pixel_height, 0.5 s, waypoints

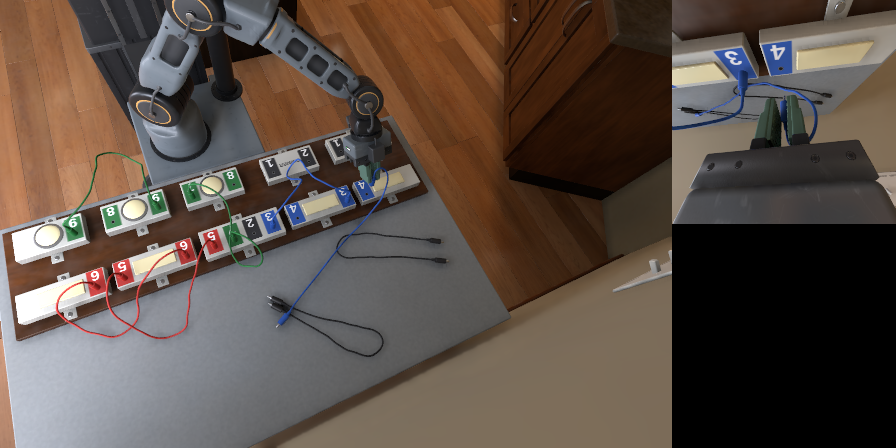R 166 769 478, 22 88 -42, 88 0 48, 12. Base. Camera 867, 10 91 41, 99 -11 0

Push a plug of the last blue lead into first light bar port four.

R368174090500500500489 B500500500
